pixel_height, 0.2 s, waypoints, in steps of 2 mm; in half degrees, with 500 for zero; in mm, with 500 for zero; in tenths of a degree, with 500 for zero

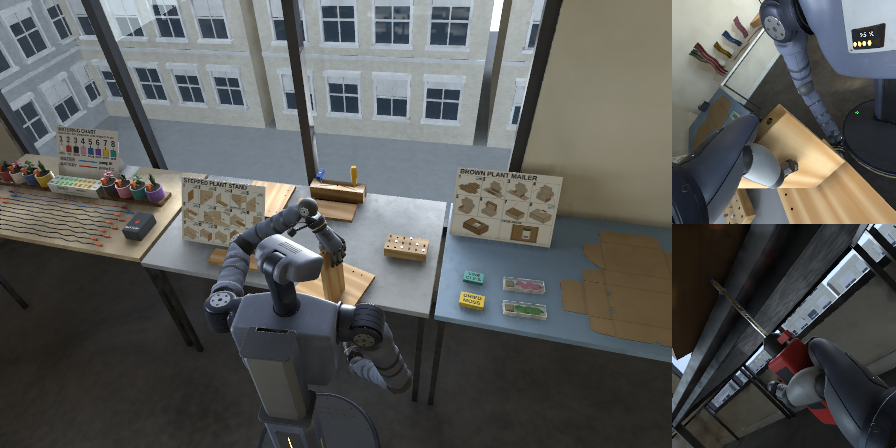R -150 1590 1128, -85 -5 52, 52 -25 82, 0, tips 23 33 125, 21 46 113, 6 33 95, -8 33 95, -26 45 105. L -107 1188 1099, 1 100 2, -74 0 67, 11, tips 19 -30 124, 22 -56 126, 8 -54 124, -11 -51 120, -27 -51 108. Base. Camera 2225, -5 67 74, 100 8 0

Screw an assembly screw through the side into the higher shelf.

R329320319501499499500t497521494i499486492m500493483r502492489l509491494 L331265508499500501489t505446464i497532481m498513493r500504498l500501500 B500500500
